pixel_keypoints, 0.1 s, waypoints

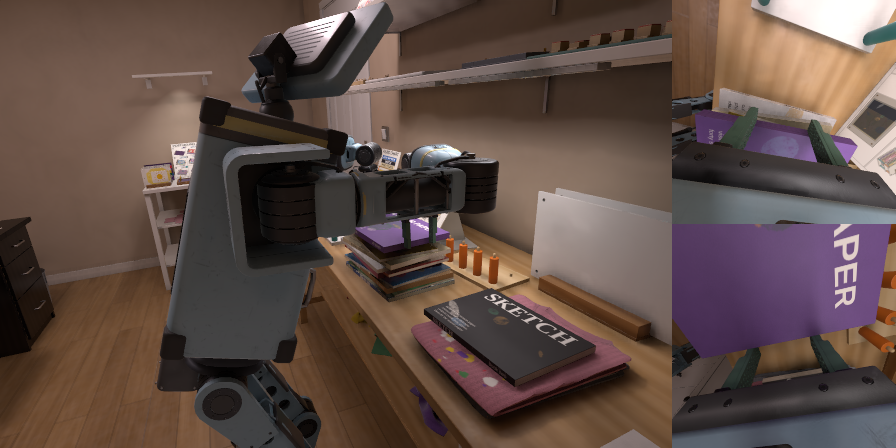R 231 47 1050, 8 96 26, 92 -17 34, 69. L 117 -32 1316, 5 94 35, 92 -17 34, 70. Base. Camera 535, -7 -95 -31

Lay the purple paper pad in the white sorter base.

R578444495563513500595504495 L540421492554469489527475494 B500499500
